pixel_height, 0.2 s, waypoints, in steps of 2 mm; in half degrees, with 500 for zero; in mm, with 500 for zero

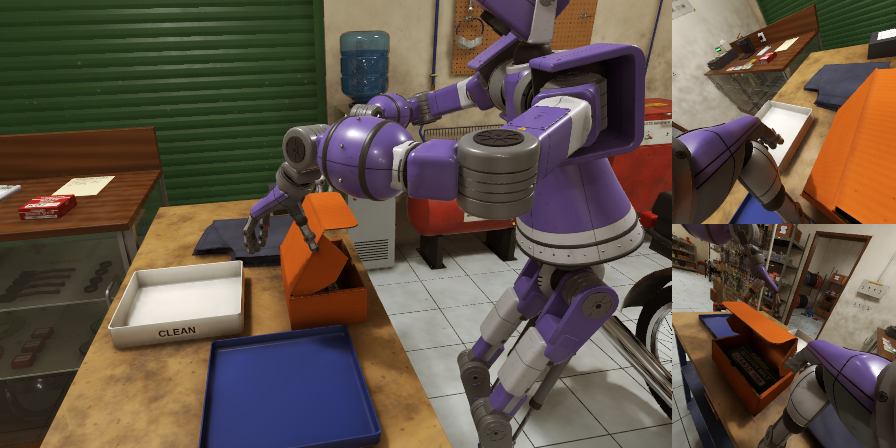R 13 387 1074, 7 95 -30, -79 -13 -59, 96, tips 15 -12 123, 21 105 124, 4 106 125, -13 107 122. L -105 374 777, 14 99 6, 91 -10 -40, 96, tips 15 13 123, 21 -105 125, 4 -106 126, -13 -107 121. Camera 1402, -1 40 92, 100 3 0

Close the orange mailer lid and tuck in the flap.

R359189513510495502500t500500500i500501500m500501500r500500500 L278241514485509495500t500500500i500499500m500500500r500500500
